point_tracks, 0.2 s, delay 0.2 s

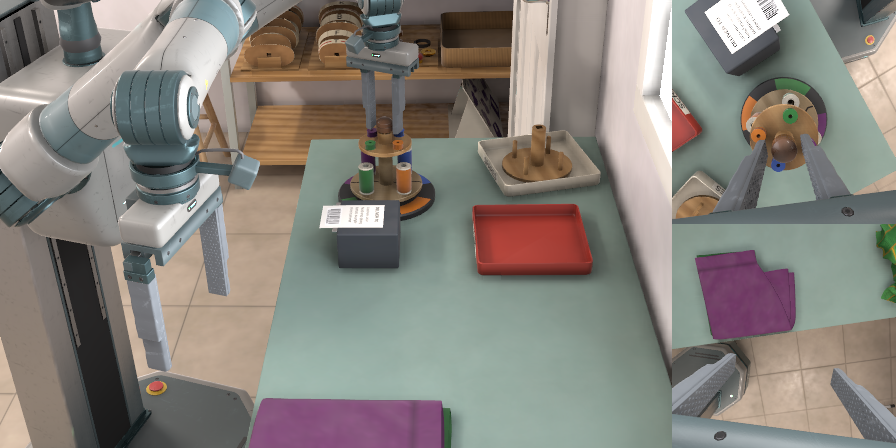R -161 105 1098, 5 84 53, -36 51 -78, 128. L 94 -194 1924, 5 84 54, -88 -22 43, 46. Base. Camera 1031, -5 -84 -53
0: (174.2, 227.0, 1.034)
1: (219.2, 281.0, 1.156)
2: (155.4, 360.1, 1.040)
10: (381.6, 65.2, 1.860)
11: (368.3, 119.8, 1.938)
12: (398.8, 125.7, 1.910)
base: (0.000, 0.000, 0.000)

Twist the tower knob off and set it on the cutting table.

0: (174.2, 227.0, 1.034)
1: (219.3, 281.0, 1.156)
2: (155.4, 360.2, 1.040)
10: (381.5, 64.9, 1.860)
11: (382.1, 115.1, 1.952)
12: (384.8, 130.2, 1.896)
